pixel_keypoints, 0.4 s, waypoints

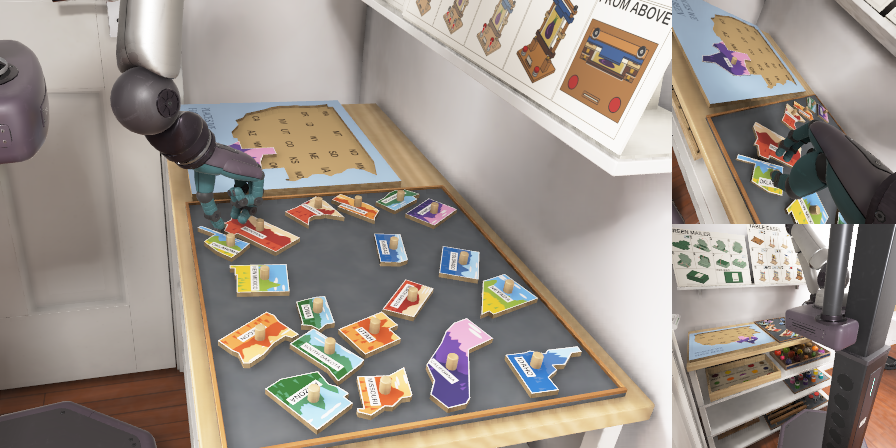R -152 -10 925, -3 85 53, 70 -36 62, 20, tips 15 29 124, 23 65 126, 6 65 125, -10 40 66, -22 39 60. Base. Camera 511, 6 -87 -49

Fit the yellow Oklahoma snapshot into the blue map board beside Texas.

R388385491379508490405492493t500500500i500500500m500500500r500500500l500500500 B500500500
